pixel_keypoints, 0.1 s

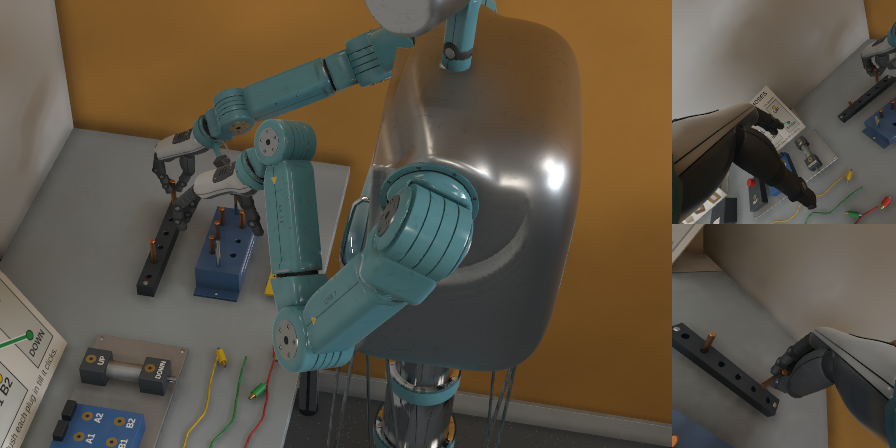R -312 -75 2162, -12 71 69, -98 -20 4, 1, tips 15 39 124, 24 54 126, 7 54 125. L -181 1 1758, -4 73 69, 99 14 -9, 96, tips 15 12 123, 21 -106 124, 4 -106 125. Base. Camera 1565, 4 -73 -69

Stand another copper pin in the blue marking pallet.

R355360483359435483351433483t501506498i499495499m499498499 L382412500
